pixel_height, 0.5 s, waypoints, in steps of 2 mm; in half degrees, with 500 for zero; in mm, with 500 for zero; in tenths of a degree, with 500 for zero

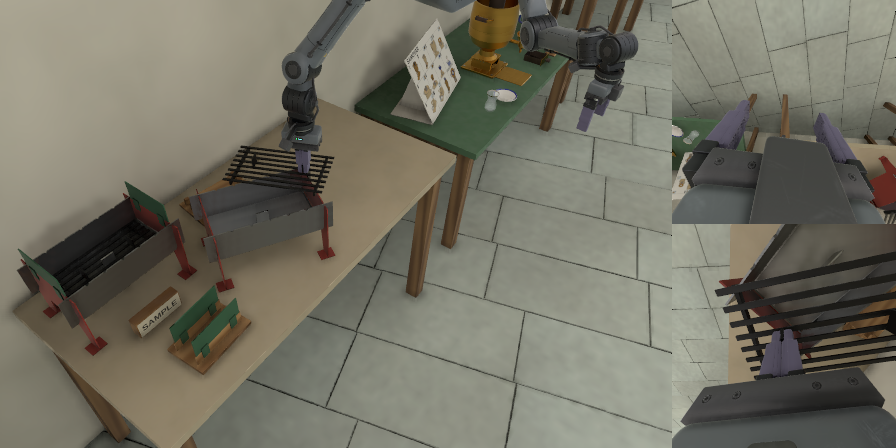R -91 920 1144, 1 100 1, -98 0 21, 4. L 706 866 1283, 0 100 0, -69 0 -73, 94. Base. Camera 1937, 0 71 71, 100 1 0

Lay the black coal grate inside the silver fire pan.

R286170510500442503496 L590117536
